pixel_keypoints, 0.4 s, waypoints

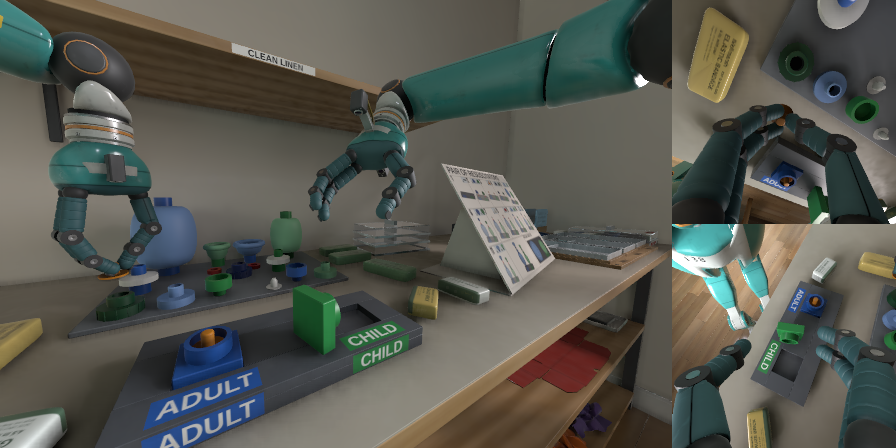R 18 -22 281, -38 80 -47, -83 -6 56, 73, tips 0 -46 146, 12 45 147, -12 45 147. L -292 48 297, 0 99 11, 51 -10 85, 0, tips 0 9 145, 12 -8 146, -12 -8 147. Base. Camera 183, 0 -99 -11

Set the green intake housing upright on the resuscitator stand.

R556501542542597489486567550t500499500i500500500m500500500 L270415500t500495498i500503499m500504498 B500500500
